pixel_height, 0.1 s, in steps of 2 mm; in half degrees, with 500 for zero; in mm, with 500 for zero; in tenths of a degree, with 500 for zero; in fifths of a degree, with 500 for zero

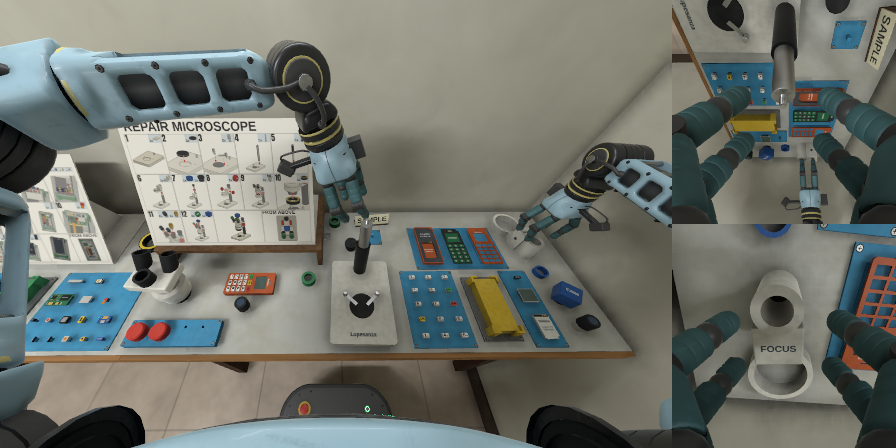R 547 479 376, 0 100 0, -99 0 -11, 56, tips 19 -36 131, 19 36 131, -19 36 131, -19 -36 131. L 33 297 300, 36 93 -2, 2 1 100, 42, tips 19 29 131, 19 -29 131, -19 -30 131, -19 30 131. Base. Head 0 50. Camera 1369, 0 77 64, 100 0 0

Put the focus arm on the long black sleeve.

R533233436500500500501t500500500i500500500m500500500r500499500 L353202536500500500501t500500500i500499500m500500500r500501500 B500500500 E499500
